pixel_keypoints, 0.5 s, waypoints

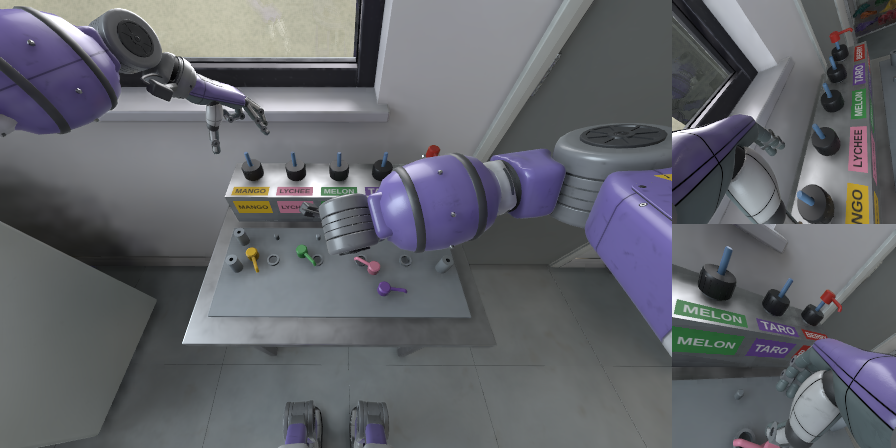R 77 30 522, 3 54 84, 64 -66 40, 36, tips 15 22 124, 23 73 125, 7 73 125, -10 40 66. L -214 -194 532, 0 57 82, -77 52 -37, 96, tips 15 12 123, 23 -105 124, 7 -106 126, -10 -40 66. Base. Head 0 55. Camera 546, 0 -57 -82

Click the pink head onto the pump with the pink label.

R547505489532563489548532494t500499500i500501500m500501500r500500501 L383286501381386500427357501t500500501i500500500m500500500r500500500 B500500500 E500500
